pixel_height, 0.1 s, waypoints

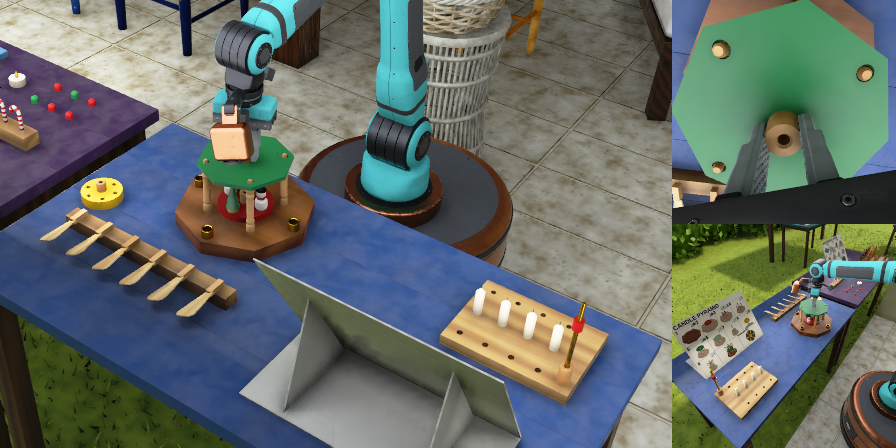R -125 1070 1562, 0 100 0, 98 0 -21, 26. Camera 1230, 3 62 78, 100 -5 0

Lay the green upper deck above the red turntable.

R244153157500499500474
